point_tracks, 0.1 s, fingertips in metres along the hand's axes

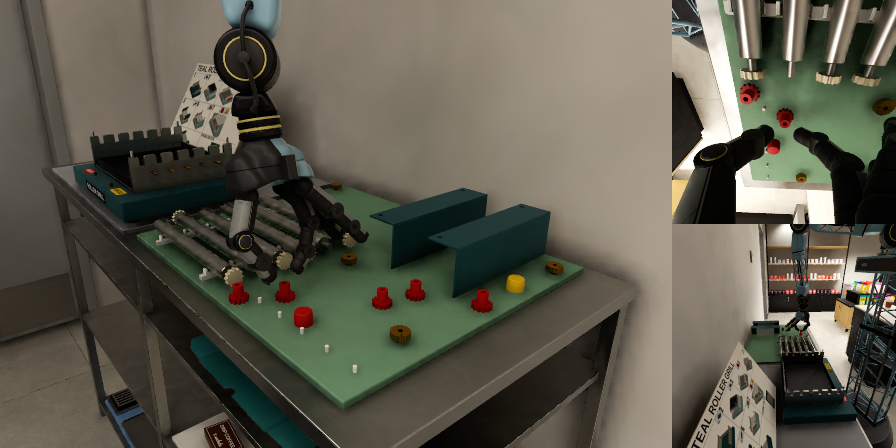R -76 55 740, 14 97 18, 77 -22 59, 25, tips 0 -25 176, 30 125 157, 0 23 178, -30 125 157. Base. Camera 384, 0 -93 -36
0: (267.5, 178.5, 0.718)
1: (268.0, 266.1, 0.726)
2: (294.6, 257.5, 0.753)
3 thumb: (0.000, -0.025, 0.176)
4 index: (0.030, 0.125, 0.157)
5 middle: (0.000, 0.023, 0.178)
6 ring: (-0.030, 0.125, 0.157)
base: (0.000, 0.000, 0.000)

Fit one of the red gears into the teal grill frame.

0: (268.8, 193.5, 0.727)
1: (270.8, 279.3, 0.737)
2: (293.7, 271.4, 0.761)
3 thumb: (0.000, -0.020, 0.174)
4 index: (0.030, 0.122, 0.159)
5 middle: (0.000, 0.017, 0.176)
6 ring: (-0.030, 0.122, 0.160)
